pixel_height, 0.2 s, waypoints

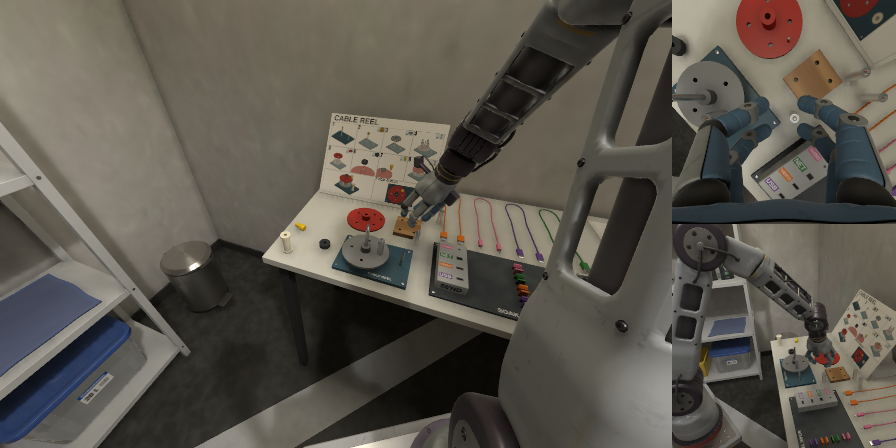R 216 396 531, -19 94 29, 85 1 53, 31, tips 18 -24 146, 18 23 146, -18 24 147, -18 -24 147. Base. Head -10 39. Camera 514, 0 63 78, 100 0 0

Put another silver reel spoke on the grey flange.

R417217099500514499501i500500500m500500500r500500499 B500500500
